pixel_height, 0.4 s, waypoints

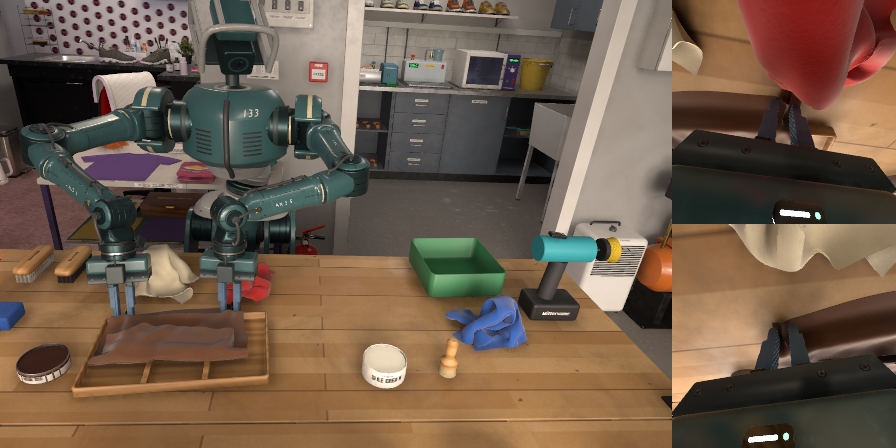R -399 589 770, 5 97 -25, 98 0 21, 15. L -193 590 814, -1 99 -11, 100 1 -1, 17. Base. Camera 604, 2 43 90, 100 -6 0

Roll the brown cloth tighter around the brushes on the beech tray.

R122315010500500501494 L230307009501500500493 B500499500
